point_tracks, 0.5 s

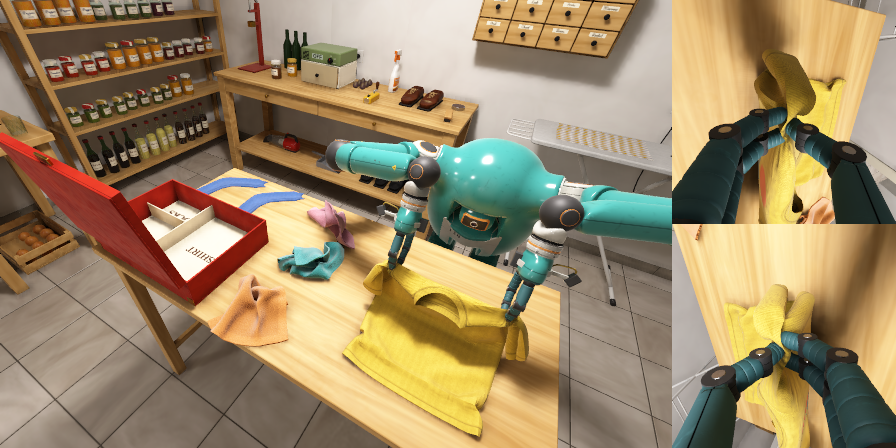R 145 98 793, -24 92 32, 46 -18 87, 0, tips 0 -8 145, 12 3 146, -12 4 147. L 382 194 690, -24 92 32, -45 19 -87, 0, tips 0 9 146, 12 -4 147, -12 -4 146. Base. Camera 714, 5 -78 -63
0: (407.5, 217.7, 0.755)
1: (391.5, 263.0, 0.785)
2: (394.0, 260.7, 0.802)
3: (0.000, -0.008, 0.145)
4: (0.012, 0.003, 0.146)
5: (-0.012, 0.004, 0.147)
10: (533.9, 263.6, 0.652)
11: (509.8, 313.6, 0.682)
12: (509.5, 309.7, 0.699)
13: (0.000, 0.009, 0.146)
14: (0.012, -0.004, 0.147)
15: (-0.012, -0.004, 0.146)
base: (0.000, 0.000, 0.000)

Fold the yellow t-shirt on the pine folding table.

0: (408.9, 222.7, 0.798)
1: (394.9, 264.3, 0.838)
2: (397.3, 261.5, 0.854)
3: (0.000, 0.018, 0.129)
4: (0.012, -0.017, 0.135)
5: (-0.012, -0.018, 0.135)
10: (528.1, 266.5, 0.695)
11: (505.3, 311.4, 0.735)
12: (505.4, 307.1, 0.751)
13: (0.000, -0.020, 0.128)
14: (0.012, 0.017, 0.135)
15: (-0.012, 0.016, 0.134)
